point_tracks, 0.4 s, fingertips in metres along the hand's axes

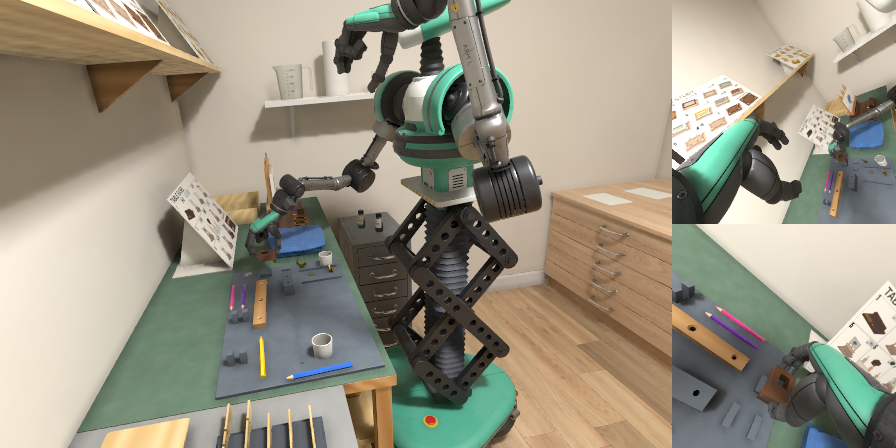R -215 89 1193, 8 94 34, -98 14 -15, 46, tips 15 16 124, 24 77 125, 6 77 125, -10 41 57, -21 40 52. L 41 -273 707, -30 73 62, 67 62 -41, 57, tips 15 -11 124, 23 -83 126, 6 -82 126, -10 -40 66, -21 -39 59. Base. Camera 1315, -8 -94 -34
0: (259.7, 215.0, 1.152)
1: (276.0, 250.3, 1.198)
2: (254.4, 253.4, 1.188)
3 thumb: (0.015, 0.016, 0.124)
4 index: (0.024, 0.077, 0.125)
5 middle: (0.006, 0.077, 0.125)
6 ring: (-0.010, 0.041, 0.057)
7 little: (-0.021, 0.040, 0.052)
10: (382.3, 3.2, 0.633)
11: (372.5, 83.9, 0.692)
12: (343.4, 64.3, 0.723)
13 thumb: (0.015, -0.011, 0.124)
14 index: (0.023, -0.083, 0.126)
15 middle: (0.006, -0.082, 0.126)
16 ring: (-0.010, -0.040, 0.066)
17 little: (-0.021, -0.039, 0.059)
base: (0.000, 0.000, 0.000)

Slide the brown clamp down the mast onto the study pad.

0: (259.4, 214.3, 1.151)
1: (273.5, 249.9, 1.196)
2: (256.6, 252.4, 1.188)
3 thumb: (0.016, 0.030, 0.122)
4 index: (0.023, 0.070, 0.124)
5 middle: (0.006, 0.070, 0.124)
6 ring: (-0.011, 0.042, 0.056)
7 little: (-0.021, 0.040, 0.051)
10: (382.3, 3.2, 0.634)
11: (372.5, 83.9, 0.692)
12: (343.4, 64.4, 0.723)
17 little: (-0.021, -0.040, 0.059)
